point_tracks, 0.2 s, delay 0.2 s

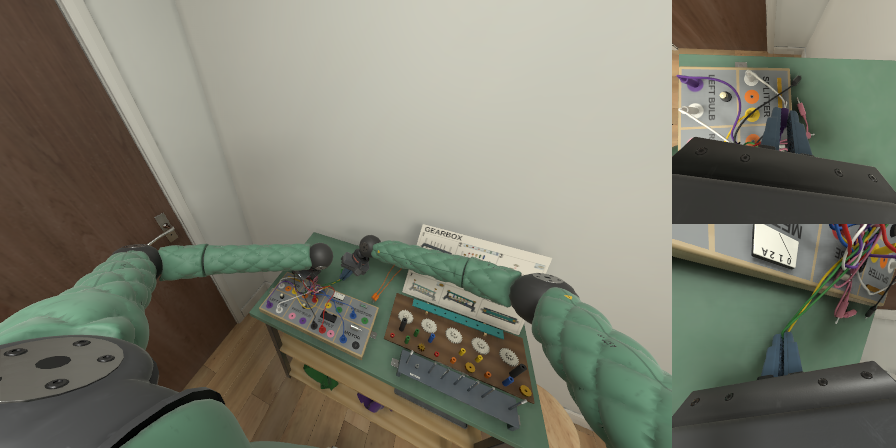R 31 231 978, -50 69 52, -87 -40 -30, 3. L -138 200 911, -41 45 79, 62 -50 60, 11. Camera 827, 0 -78 -63
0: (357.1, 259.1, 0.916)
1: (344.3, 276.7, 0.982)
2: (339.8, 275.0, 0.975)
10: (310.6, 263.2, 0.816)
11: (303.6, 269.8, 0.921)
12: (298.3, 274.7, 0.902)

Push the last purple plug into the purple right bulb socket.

0: (357.2, 259.0, 0.916)
1: (344.1, 276.6, 0.981)
2: (340.1, 275.1, 0.976)
10: (313.4, 264.1, 0.810)
11: (299.0, 275.0, 0.893)
12: (297.1, 279.0, 0.878)
